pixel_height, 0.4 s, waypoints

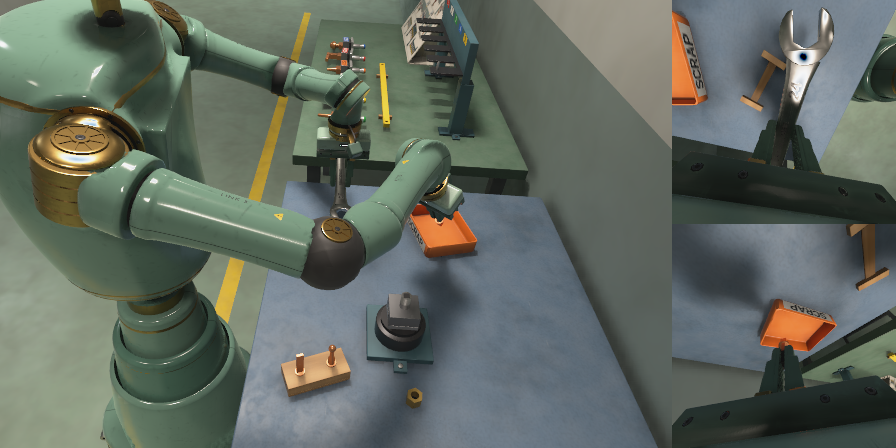R 240 610 748, 35 85 40, -75 -1 67, 4. L 41 618 864, 0 100 1, -100 0 0, 23. Base. Camera 740, 3 65 76, 100 -5 0

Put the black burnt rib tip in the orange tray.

R443201098517532479496 L340179123500500500477 B500500500
